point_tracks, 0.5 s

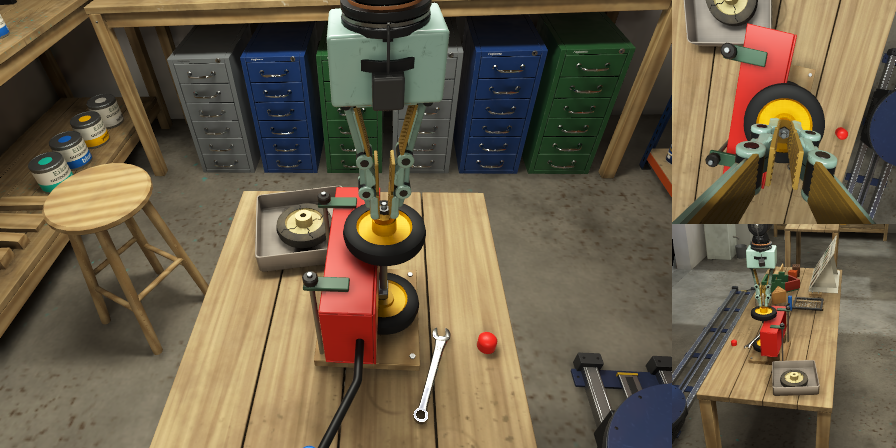R 66 -34 638, 6 73 68, 100 -3 -6, 12. Base. Camera 1453, -7 -73 -69
0: (383.7, 121.0, 0.556)
1: (371.4, 198.5, 0.639)
2: (394.8, 197.6, 0.637)
base: (0.000, 0.000, 0.000)

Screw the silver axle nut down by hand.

0: (383.7, 121.0, 0.556)
1: (377.7, 194.7, 0.644)
2: (388.4, 201.4, 0.632)
